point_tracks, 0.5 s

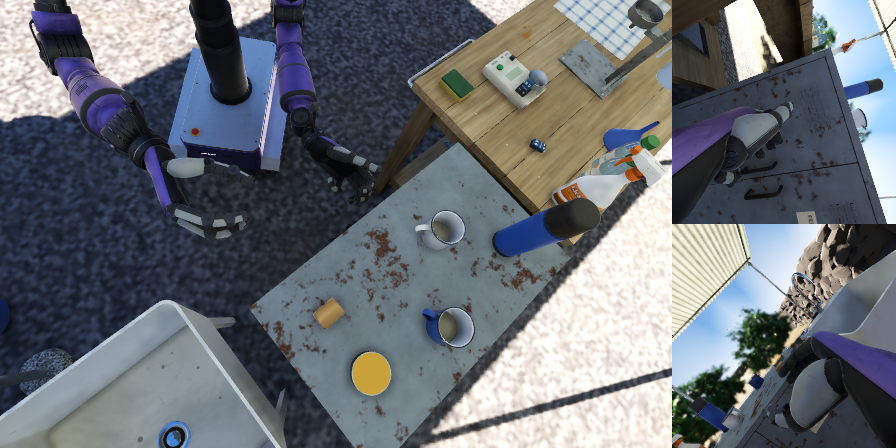R -223 -60 769, 99 11 13, -6 94 -33, 66, tips 27 36 217, 37 128 219, 7 128 219, -22 129 213, -48 132 191. L 27 -99 1107, 2 87 -50, -90 -20 -38, 0, tips 112 -168 139, 40 -140 183, 8 -147 194, -23 -137 185, -41 -65 95. Camera 1710, 13 -29 -95
0: (186.4, 191.0, 0.754)
1: (242.8, 181.0, 0.783)
2: (236.9, 214.6, 0.755)
3: (0.027, 0.036, 0.217)
4: (0.037, 0.128, 0.219)
5: (0.007, 0.128, 0.219)
6: (-0.022, 0.129, 0.213)
7: (-0.048, 0.132, 0.191)
10: (342.0, 165.9, 1.167)
11: (340.4, 192.9, 1.103)
12: (345.7, 194.3, 1.111)
13: (0.112, -0.168, 0.139)
14: (0.040, -0.140, 0.183)
15: (0.008, -0.147, 0.194)
16: (-0.023, -0.137, 0.185)
17: (-0.041, -0.065, 0.095)

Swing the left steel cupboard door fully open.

0: (212.7, 204.2, 0.791)
1: (265.8, 194.8, 0.816)
2: (260.0, 227.7, 0.789)
7: (-0.048, 0.133, 0.191)
10: (320.7, 183.3, 1.217)
11: (323.3, 213.5, 1.177)
12: (328.5, 213.2, 1.184)
15: (0.009, -0.147, 0.195)
